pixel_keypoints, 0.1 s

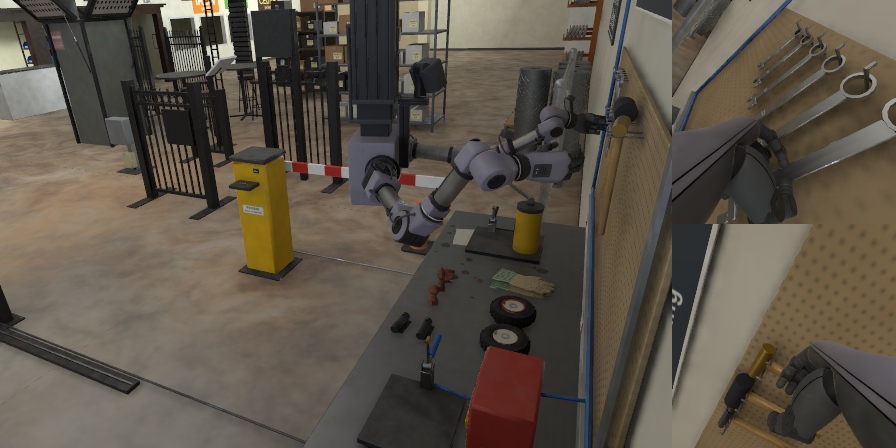R 560 -188 1168, 62 -43 65, 78 29 -55, 31, tips 15 24 124, 22 69 125, 5 69 125, -13 69 121, -33 71 109. L 1037 -378 1776, 76 29 -58, -63 15 -76, 6, tips 15 -30 109, 22 -57 110, 5 -45 63, -12 -43 55, -28 -40 50. Base. Camera 1196, -5 -91 -42

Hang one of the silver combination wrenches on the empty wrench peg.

R704408502708380504732386502t500500500i500500500m500500500r500500500l500500500 L741343502774352505774352500t503489494i499507497m500500500r500500500l500500500 B500500500
